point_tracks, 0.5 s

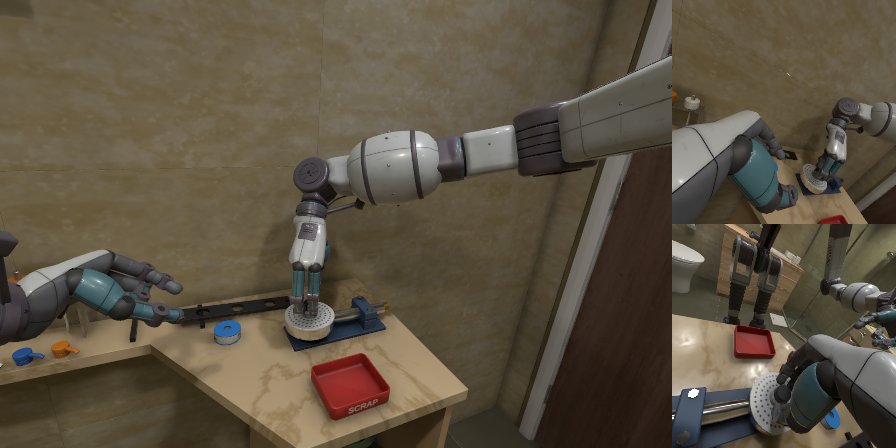R -52 156 715, -5 94 34, -19 33 -93, 32, tips 22 32 153, 34 84 155, 9 84 154. L -238 108 495, 75 38 54, 41 37 -83, 29, tips 21 -24 153, 22 -92 154, 8 -54 93. Base. Camera 476, 6 -94 -33
0: (311.0, 245.3, 0.674)
1: (312.8, 292.0, 0.739)
2: (306.4, 305.4, 0.691)
3: (0.022, 0.032, 0.153)
4: (0.034, 0.084, 0.155)
5: (0.009, 0.084, 0.154)
10: (71.4, 272.7, 0.431)
11: (168.8, 308.3, 0.475)
12: (168.5, 289.5, 0.516)
13: (0.021, -0.024, 0.153)
14: (0.022, -0.092, 0.154)
15: (0.008, -0.054, 0.093)
base: (0.000, 0.000, 0.000)

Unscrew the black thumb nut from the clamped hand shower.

0: (312.8, 244.8, 0.674)
1: (322.0, 296.1, 0.725)
2: (298.2, 300.5, 0.703)
3: (0.022, 0.031, 0.153)
5: (0.009, 0.084, 0.155)
10: (71.4, 272.5, 0.431)
11: (168.8, 308.2, 0.475)
12: (168.5, 289.3, 0.516)
13: (0.021, -0.023, 0.153)
14: (0.022, -0.092, 0.155)
